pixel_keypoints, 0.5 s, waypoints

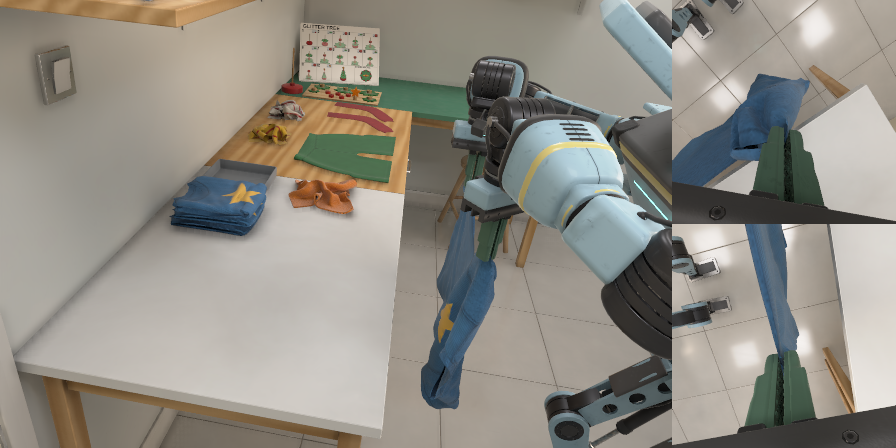R 282 -87 1091, -10 91 41, -98 -15 10, 3. L 236 43 820, -8 87 48, -85 19 -49, 3. Base. Camera 691, 9 -87 -49

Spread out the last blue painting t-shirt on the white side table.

R648343487642430492628426492 L667438500640542502657541496 B500500500
